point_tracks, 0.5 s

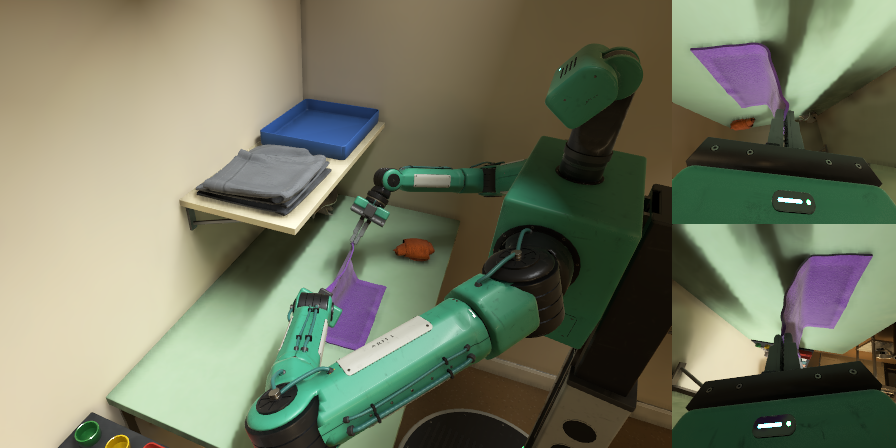R 57 47 1326, -48 88 -2, 87 48 -11, 2. L -38 212 1141, 5 14 99, -87 -48 11, 3. Base. Camera 953, 2 -83 -56
0: (372.9, 203.9, 1.329)
1: (350.6, 236.7, 1.327)
2: (357.1, 240.3, 1.325)
10: (316.2, 306.9, 1.022)
11: (316.4, 302.2, 1.142)
12: (324.1, 306.6, 1.140)
base: (0.000, 0.000, 0.000)

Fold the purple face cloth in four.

0: (365.0, 211.3, 1.355)
1: (341.3, 242.1, 1.354)
2: (347.0, 245.8, 1.353)
10: (306.8, 314.3, 1.047)
11: (306.0, 307.7, 1.167)
12: (312.3, 311.8, 1.166)
